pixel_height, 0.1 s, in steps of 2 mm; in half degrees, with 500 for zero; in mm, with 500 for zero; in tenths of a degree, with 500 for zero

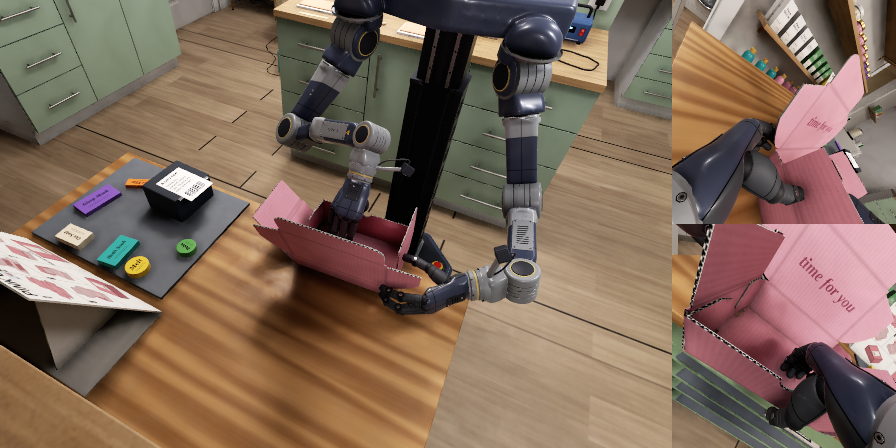R 67 735 648, -3 100 -8, -38 -8 -92, 55, tips 15 10 124, 20 83 125, 4 77 124, -13 84 122, -27 86 110. L 152 664 481, -78 14 60, 58 -17 79, 76, tips 15 -5 126, 21 -92 126, 4 -99 125, -12 -94 122, -28 -95 106. Base. Camera 1609, 3 73 68, 100 -4 0

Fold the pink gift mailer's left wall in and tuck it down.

R351235435521500492501t500500500i500500500m499502503l500500500 L398268473499501501492t500496500i500505500m500503500r500503500l500503502 B500500500
